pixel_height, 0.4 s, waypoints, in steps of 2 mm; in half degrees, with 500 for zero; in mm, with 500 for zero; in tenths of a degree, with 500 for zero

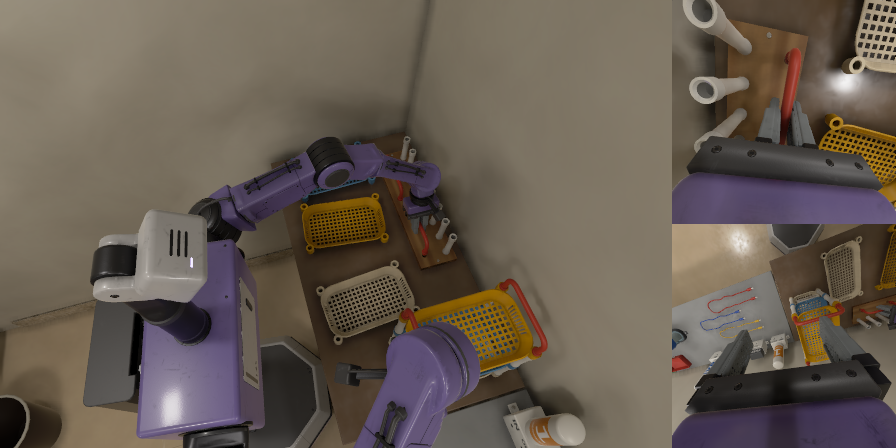R 89 653 73, 0 100 0, -15 0 99, 94. L 232 1131 595, 7 97 -25, -97 0 -26, 16. Base. Camera 2051, -2 88 47, 100 2 0

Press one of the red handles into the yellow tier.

R404389699500500500500 L388220478500504500484 B500500500
